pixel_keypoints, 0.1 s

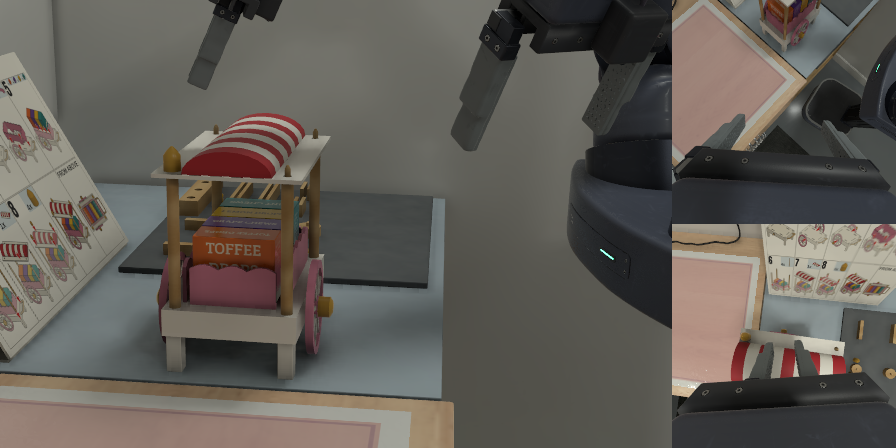R -138 -155 1083, -42 89 21, -10 -27 96, 30. L 138 -71 727, -26 74 62, 85 -13 51, 110. Base. Camera 444, 2 -96 -28

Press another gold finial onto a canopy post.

R421123550382273551383264549 L773127500766335500625358499 B500500500
